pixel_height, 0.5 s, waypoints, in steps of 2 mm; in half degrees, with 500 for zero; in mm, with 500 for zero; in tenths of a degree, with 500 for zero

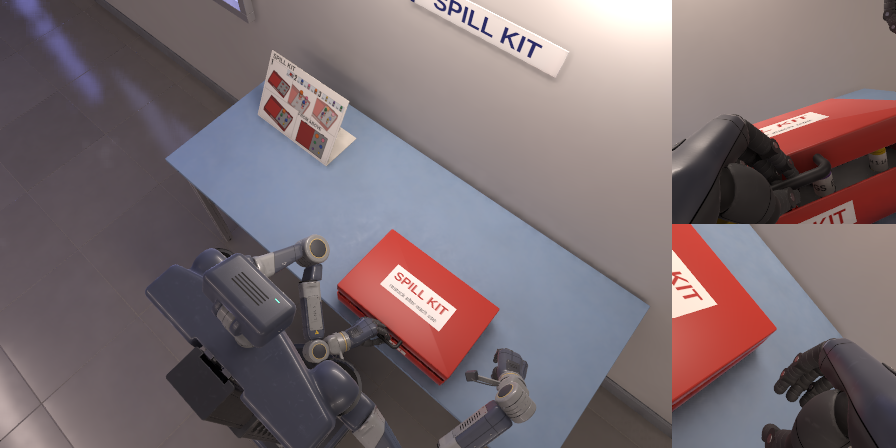R 394 1333 220, 0 100 0, 39 0 92, 31, tips 15 24 124, 21 69 126, 4 70 125, -13 70 122, -27 72 110. L 95 1449 334, 66 76 0, -60 52 -61, 0, tips 14 -37 125, 22 -54 125, 5 -45 123, -12 -48 122, -22 -54 110. Base. Camera 2393, -4 89 46, 100 4 0

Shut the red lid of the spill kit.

R495367531500500500499t500500500i500501500m500500500r500500500l500500500 L381340457496500499501t510469486i499511495m500502498r500501500l478501499 B500500500
